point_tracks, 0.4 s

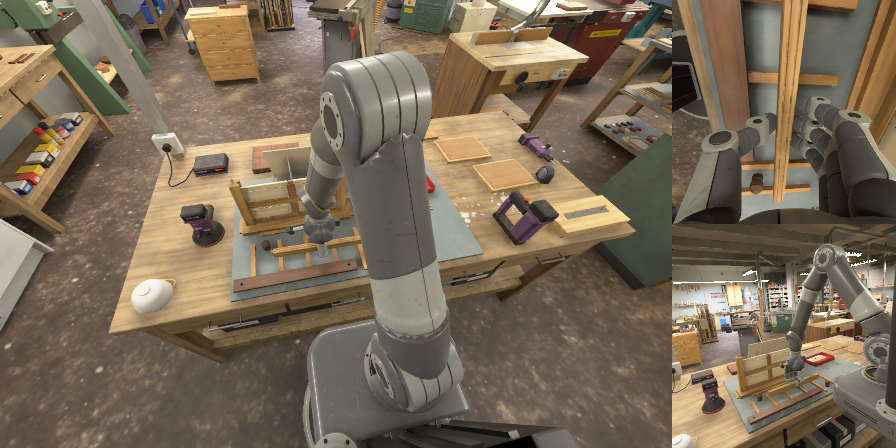R -55 73 898, -2 52 85, -20 -84 51, 14, tips 0 -20 175, 30 18 178, 0 18 178, -30 17 178. Base. Head -11 53. Camera 847, 0 -60 -80
0: (318.4, 226.3, 0.796)
1: (320.3, 247.8, 0.889)
2: (318.7, 239.4, 0.906)
3: (0.000, -0.020, 0.175)
4: (0.030, 0.018, 0.178)
5: (0.000, 0.018, 0.178)
6: (-0.030, 0.017, 0.178)
base: (0.000, 0.000, 0.000)
head: (-0.190, 0.930)

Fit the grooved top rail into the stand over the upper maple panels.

0: (309.0, 199.5, 0.740)
1: (312.4, 223.6, 0.837)
2: (311.4, 218.7, 0.847)
3: (0.000, 0.003, 0.165)
4: (0.030, 0.007, 0.174)
5: (0.000, 0.006, 0.174)
6: (-0.030, 0.003, 0.173)
